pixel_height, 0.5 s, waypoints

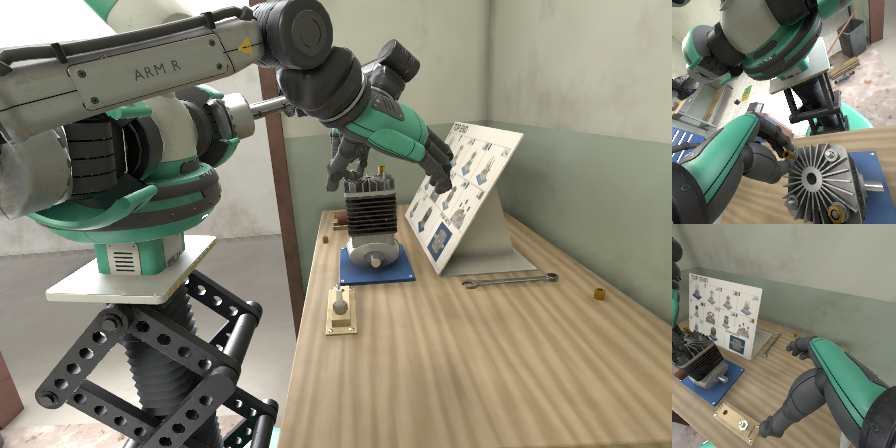R 51 97 474, -8 82 57, 99 0 14, 96, tips 15 -17 120, 21 111 121, 4 111 122, -13 112 119, -28 109 99. L 21 134 743, 0 100 0, 91 0 42, 6, tips 14 -35 124, 24 -56 126, 6 -55 124, -10 -41 61, -22 -40 55. Base. Camera 347, -3 30 95, 100 9 0

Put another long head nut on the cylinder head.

R382178251t500500500i500501499m500499501l500500501 L352171214500547499509t500505500i500497499m500494501r500500502l500501501 B500500500
